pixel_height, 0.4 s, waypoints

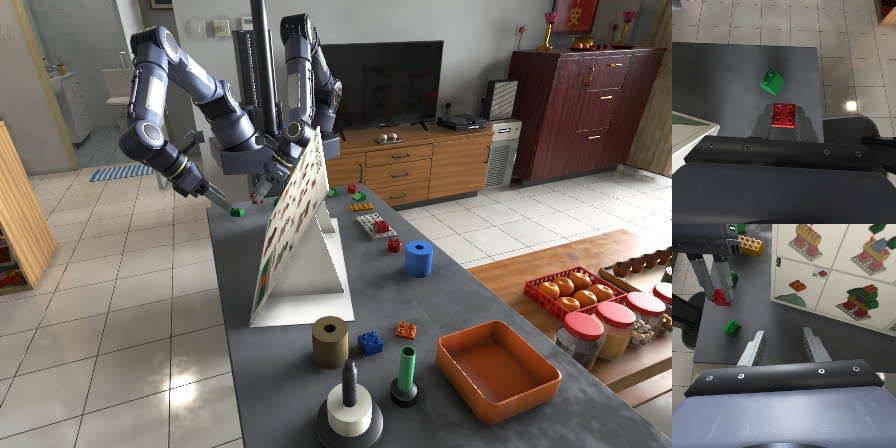R -289 377 851, 58 76 29, 46 0 -89, 54. L -244 439 1026, -61 77 -18, -28 0 96, 31. Base. Camera 483, -1 47 88, 100 2 0

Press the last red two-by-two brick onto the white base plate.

R222199106500500500500 L286184081500445500470
